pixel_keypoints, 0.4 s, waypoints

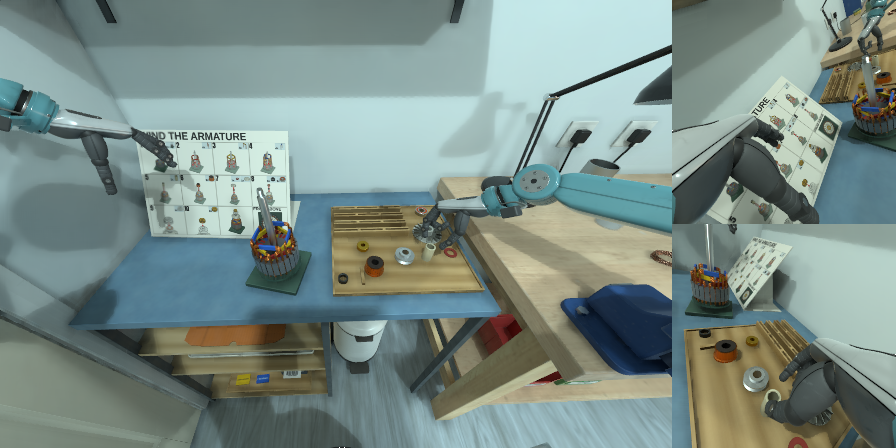R 246 37 559, -30 84 46, -60 -54 59, 20, tips 15 23 124, 16 72 125, 6 43 74. L -402 -103 466, 15 75 65, -57 60 -56, 96, tips 15 12 123, 21 -106 124, 4 -106 125. Base. Head -12 42. Camera 1302, 0 -74 -67

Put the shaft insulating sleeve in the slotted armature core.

R619468529600535532588524522t501503500i499500500m500500499 L259333499 B500500500
